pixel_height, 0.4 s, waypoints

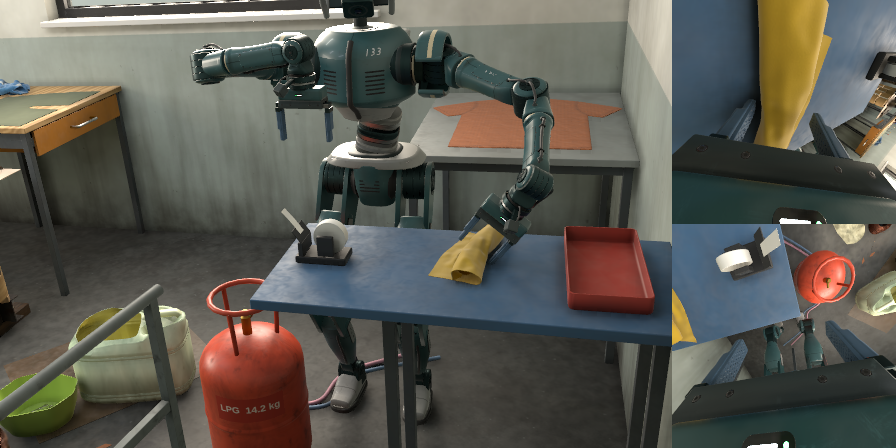R -108 502 1690, 0 100 0, -95 0 33, 110. L 278 731 1483, -52 82 25, -73 -58 36, 76. Base. Camera 769, -3 40 92, 100 7 0

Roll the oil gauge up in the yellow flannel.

R305135267 L475250026501500500458 B500500500
